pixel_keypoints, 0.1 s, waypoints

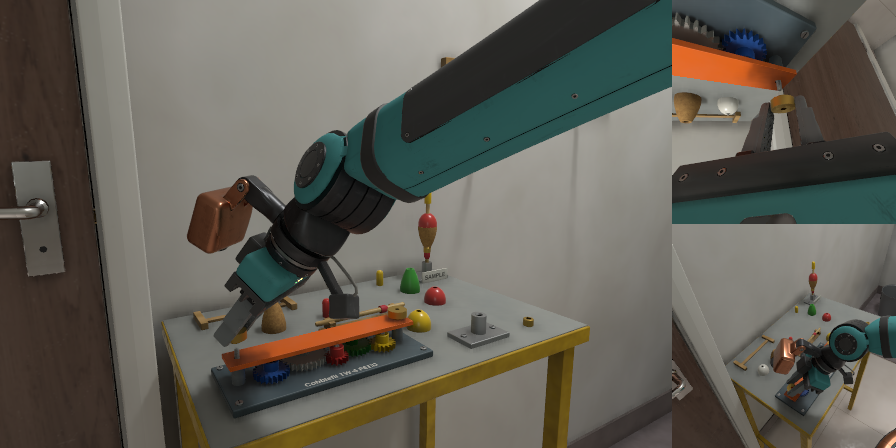R -119 122 514, -58 73 37, -37 17 -91, 27. Camera 289, -2 -98 -17

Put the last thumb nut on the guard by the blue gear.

R453558505404657482394667530
